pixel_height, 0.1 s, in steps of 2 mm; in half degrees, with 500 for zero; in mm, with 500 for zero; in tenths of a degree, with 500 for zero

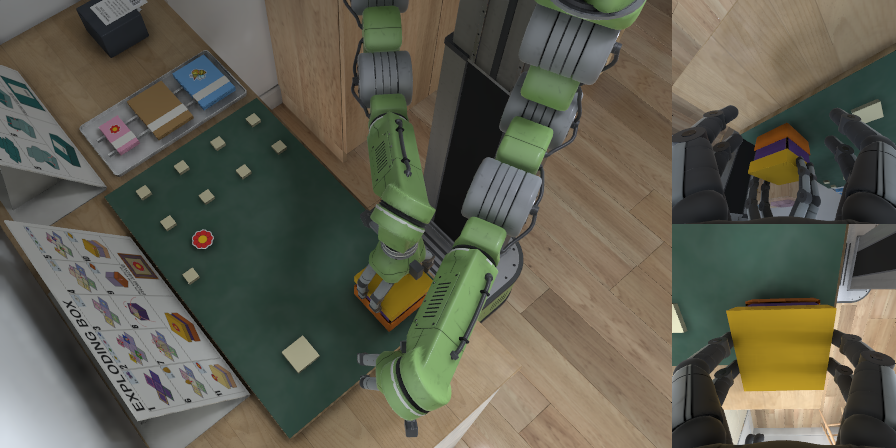R 74 1119 465, 0 100 0, 77 0 64, 100, tips 18 -60 148, 18 56 147, -18 56 147, -18 -58 146. L 77 1110 303, -1 94 34, -100 0 -3, 102, tips 18 59 147, 18 -59 147, -18 -59 146, -18 59 147. Base. Camera 2085, -3 89 46, 100 3 0

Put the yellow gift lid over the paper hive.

R394280480500500501485t500501500i500495501m500494500r500509501 L400366488500500500499t500500500i500500500m500500500r500499500 B500500500
